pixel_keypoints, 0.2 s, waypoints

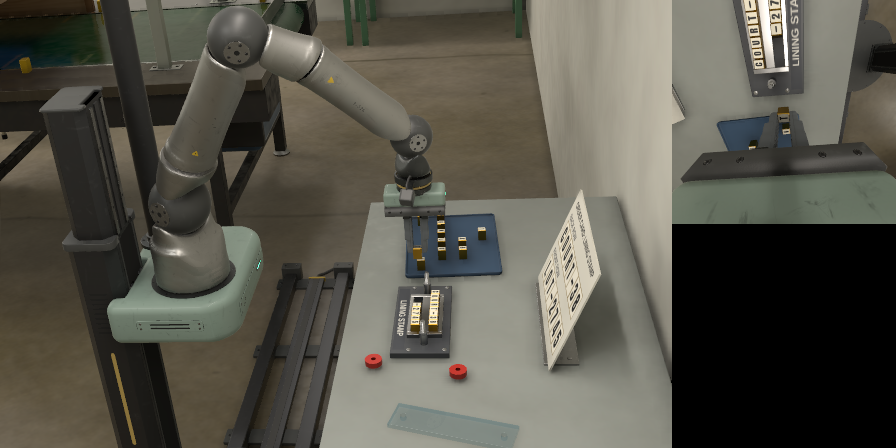R 154 40 1806, 9 88 46, -99 3 14, 15. Base. Camera 977, -9 -88 -46

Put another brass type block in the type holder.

R576466474584552475574552474 B500500500
